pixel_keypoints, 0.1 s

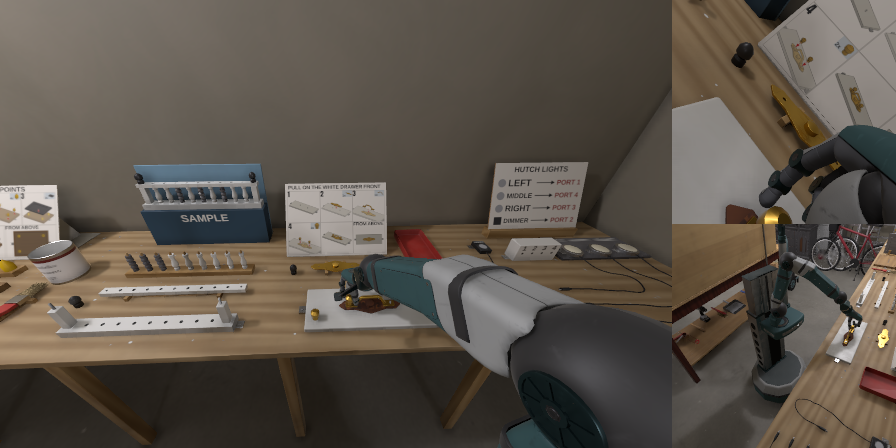R 42 226 684, 0 86 52, -27 -50 82, 9, tips 1 30 125, 28 64 125, 6 44 70. Base. Head 12 31. Camera 1451, 0 -86 -52

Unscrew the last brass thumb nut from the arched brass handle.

R514564500514616494511601505t514495499i486504499m500500500 B500500500 E500501
